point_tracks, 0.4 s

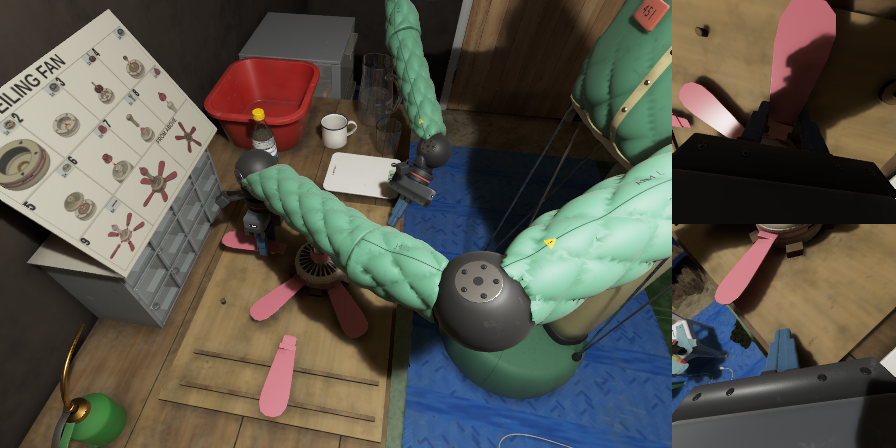R 151 -7 994, -47 86 21, -74 -51 43, 0. L -165 47 901, -2 74 67, 21 -65 73, 41. Camera 792, -1 -64 -77
0: (415.1, 180.3, 0.969)
1: (395.0, 222.1, 0.990)
2: (388.9, 218.3, 0.998)
10: (260.9, 203.6, 0.820)
11: (270.7, 233.8, 0.923)
12: (262.0, 251.3, 0.878)

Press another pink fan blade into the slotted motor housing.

0: (414.0, 183.5, 0.977)
1: (394.5, 225.0, 1.001)
2: (388.5, 221.2, 1.009)
10: (277.0, 203.7, 0.853)
11: (284.6, 235.2, 0.950)
12: (273.0, 247.5, 0.915)
